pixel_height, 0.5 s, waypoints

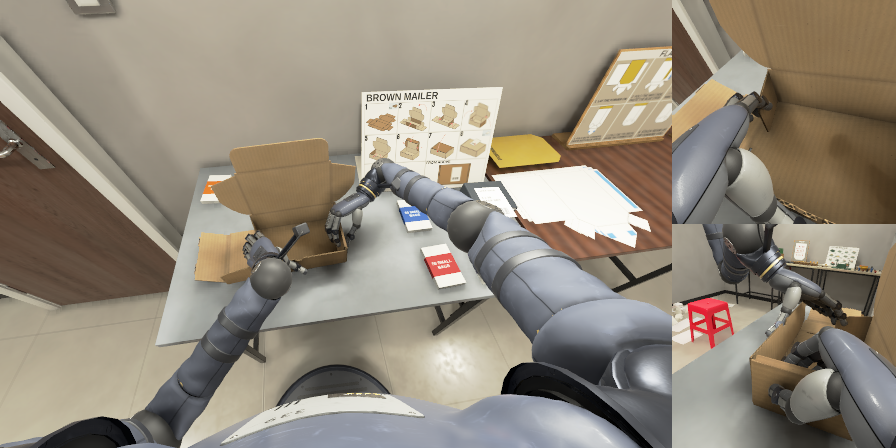R 21 578 363, -10 75 -65, -92 -32 -23, 6, tips 19 40 122, 20 62 125, 4 61 124, -12 60 120, -28 62 109. L -143 589 332, 24 90 36, 79 3 -61, 96, tips 15 36 106, 22 -129 107, 4 -130 108, -12 -131 104, -31 -125 83. Base. Head -6 54. Camera 627, 0 81 59, 100 0 0

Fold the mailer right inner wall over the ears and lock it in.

R342245028499501496494t499518492i500490496m500496498r500499500l500501500 L282253037500499498500t500499501i477489484m512526506r500499500l500500500 B500500500 E501500
